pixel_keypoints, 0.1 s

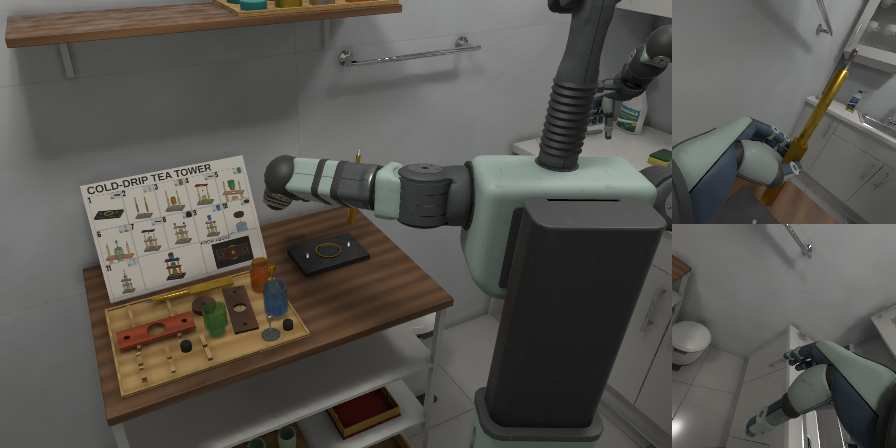R 609 -224 1243, 0 86 52, 1 -52 86, 81, tips 13 -10 103, 18 89 104, 3 90 105, -11 90 102. L 44 -82 1468, 92 38 6, -15 49 -86, 14, tips 12 -27 104, 19 -53 106, 5 -55 105, -9 -37 47. Base. Camera 879, 0 -85 -52

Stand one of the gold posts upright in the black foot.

R774277500769366500752343500 L471449513511472513512467505t502484494i499509497m499508496r500500500 B500500500
